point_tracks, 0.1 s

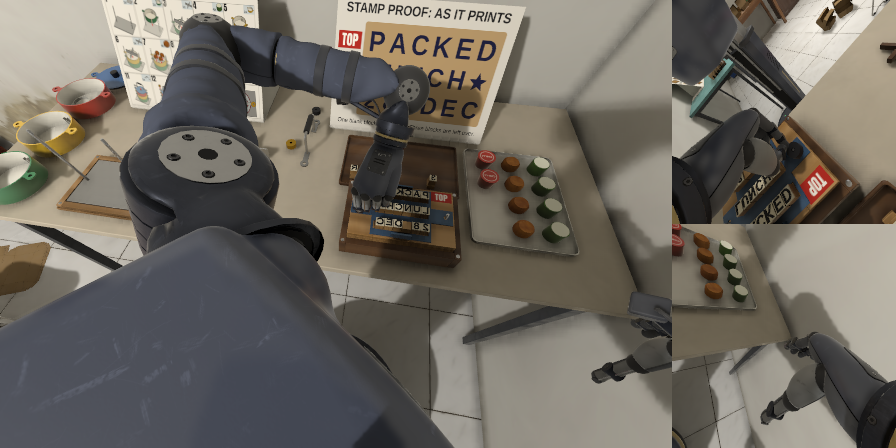R 420 184 399, 0 50 87, 83 -48 28, 96, tips 15 -12 123, 21 106 124, 4 106 125, -13 107 122, -28 104 102. L 58 -40 567, 1 50 86, 42 -79 45, 0, tips 11 -52 116, 16 -56 123, 7 -45 63, -10 -43 55, -22 -42 51. Base. Head 56 60. Camera 548, 0 -50 -86
0: (724.5, 338.1, 0.295)
1: (600.9, 374.7, 0.383)
2: (643.5, 325.8, 0.415)
3: (0.015, -0.012, 0.123)
4: (0.021, 0.106, 0.124)
5: (0.004, 0.106, 0.125)
6: (-0.013, 0.107, 0.122)
7: (-0.028, 0.104, 0.102)
10: (368.3, 163.8, 0.463)
11: (364.9, 200.2, 0.571)
12: (361.2, 207.5, 0.562)
13: (0.011, -0.052, 0.116)
14: (0.016, -0.056, 0.123)
15: (0.007, -0.045, 0.063)
16: (-0.010, -0.043, 0.055)
17: (-0.022, -0.042, 0.051)
base: (0.000, 0.000, 0.000)
head: (0.977, 1.047)

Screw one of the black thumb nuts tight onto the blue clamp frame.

0: (722.4, 335.7, 0.296)
1: (599.8, 373.0, 0.384)
2: (642.4, 324.4, 0.416)
10: (365.7, 161.4, 0.466)
11: (362.4, 197.8, 0.574)
12: (358.7, 205.0, 0.565)
13: (0.018, -0.065, 0.110)
14: (0.022, -0.028, 0.108)
15: (0.007, -0.044, 0.063)
head: (0.976, 1.047)
